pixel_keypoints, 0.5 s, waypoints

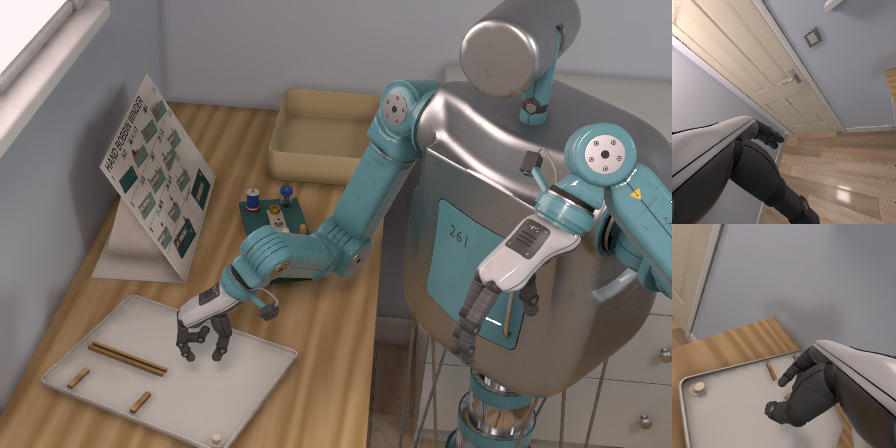R -221 216 1594, -6 83 55, -99 0 -11, 15, tips 15 25 125, 15 66 126, 6 43 74. L 182 116 1082, -5 83 55, 76 -33 56, 96, tips 15 12 123, 21 -106 124, 4 -106 125. Base. Camera 1188, 5 -83 -55

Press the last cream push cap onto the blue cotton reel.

R378699486387781486370783486t500507499i500494499m500501500 L675521500 B500500500
